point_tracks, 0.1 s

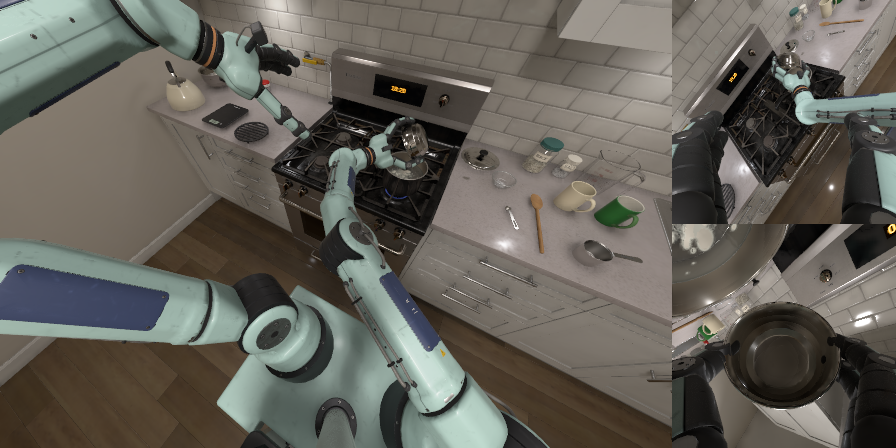R 276 -297 803, 89 -37 26, -35 -93 -11, 113, tips 0 -70 177, 15 67 178, -15 64 178. L -92 -290 514, 62 -1 79, 23 96 -17, 152, tips 0 92 177, 15 -91 178, -15 -91 178. Camera 706, 0 -58 -82
0: (384.0, 149.7, 0.771)
1: (417.7, 158.1, 0.810)
2: (406.0, 122.1, 0.796)
3: (0.000, -0.070, 0.177)
4: (0.015, 0.067, 0.178)
5: (-0.015, 0.064, 0.178)
10: (246.4, 68.8, 0.419)
11: (302.5, 130.2, 0.500)
12: (287.7, 65.1, 0.528)
13: (0.000, 0.092, 0.177)
14: (0.015, -0.091, 0.178)
15: (-0.015, -0.091, 0.178)

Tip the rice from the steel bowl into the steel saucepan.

0: (383.8, 149.9, 0.772)
1: (417.0, 156.0, 0.810)
2: (406.4, 124.2, 0.797)
3: (0.000, -0.049, 0.178)
4: (0.015, 0.046, 0.178)
5: (-0.015, 0.044, 0.178)
10: (246.3, 68.8, 0.419)
11: (302.4, 130.2, 0.499)
12: (287.7, 65.0, 0.528)
